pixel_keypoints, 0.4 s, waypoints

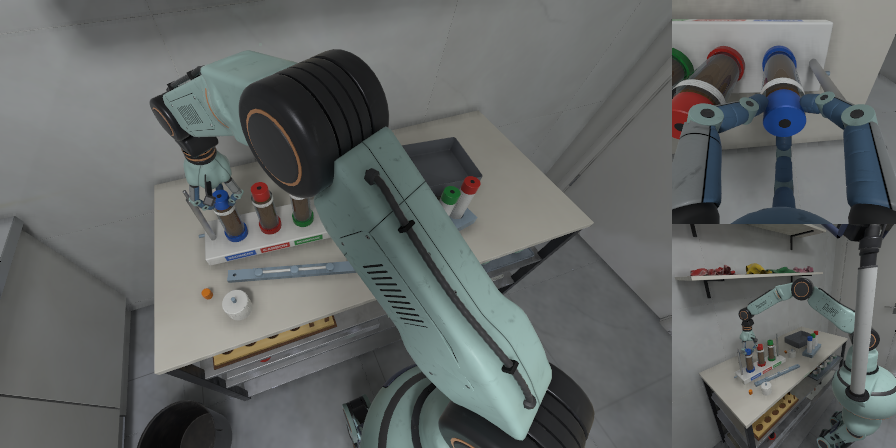R -278 -62 718, -9 50 86, -96 -26 5, 37, tips 0 -26 146, 23 13 146, -23 13 146. Base. Head -19 55. Camera 747, 0 -57 -82

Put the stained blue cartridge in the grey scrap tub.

R369407493391462495375455494t500510495i486492494m513492494 B500500500
